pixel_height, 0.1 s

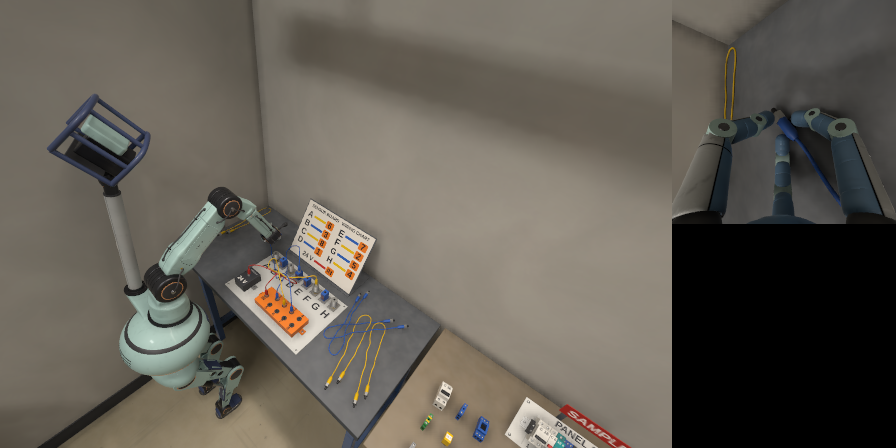R -283 1179 1307, -18 64 75, 13 77 -63, 25, tips 0 -21 147, 18 8 146, -19 8 146. Base. Camera 1191, 5 64 77, 100 -7 0

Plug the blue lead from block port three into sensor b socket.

R270233009500500500500t500499500i496501501m505500501
